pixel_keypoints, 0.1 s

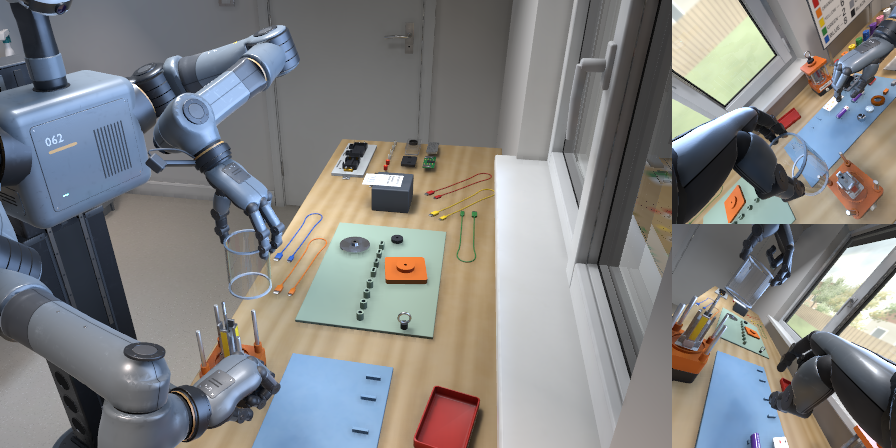R -116 252 818, 33 55 76, 54 -78 33, 18, tips 17 23 123, 26 70 125, 6 44 75, -13 40 67. L -153 30 954, 1 88 48, -89 -21 40, 69, tips 17 -6 124, 28 -90 125, 6 -91 124, -14 -43 56. Base. Camera 797, -3 -87 -49

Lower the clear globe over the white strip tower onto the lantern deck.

R378713500413773501426742499t500500500i500500500m500500501r500500500 L396429492386520490422533497t501484500i499507500m500508499r500500500 B500500500
